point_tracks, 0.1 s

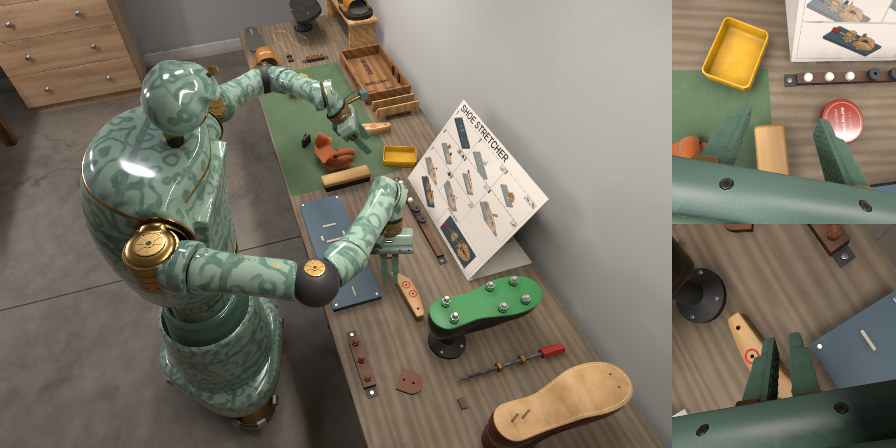R 132 130 1089, 8 93 36, -99 3 16, 12. L 93 -247 1358, 61 51 60, 1 75 -66, 60. Base. Camera 1015, -4 -66 -75
0: (387.5, 230.9, 1.047)
1: (396.0, 276.6, 1.087)
2: (382.9, 276.7, 1.092)
10: (341.8, 115.6, 1.286)
11: (366.6, 150.1, 1.332)
12: (365.0, 133.4, 1.385)
base: (0.000, 0.000, 0.000)

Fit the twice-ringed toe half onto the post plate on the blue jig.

0: (392.2, 232.7, 1.051)
1: (409.3, 276.7, 1.090)
2: (384.8, 279.5, 1.094)
